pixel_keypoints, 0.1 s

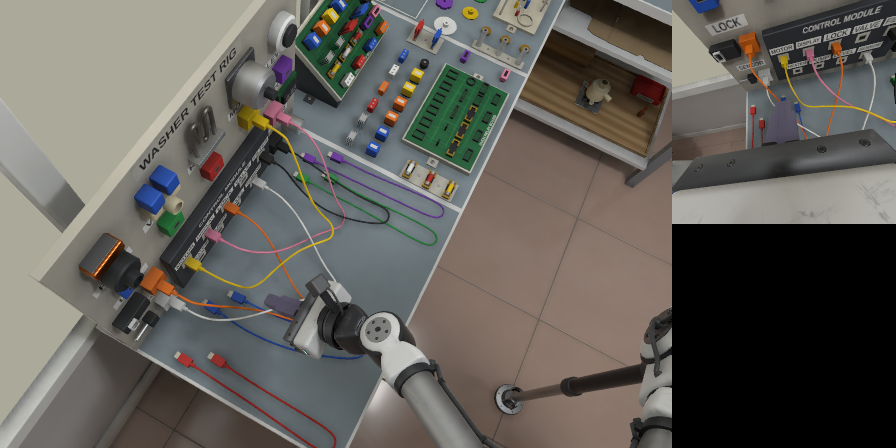R -102 128 900, -77 -15 61, 46 -80 39, 0. Camera 1095, 9 -39 -92

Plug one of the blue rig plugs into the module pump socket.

R511636539453616537460602536
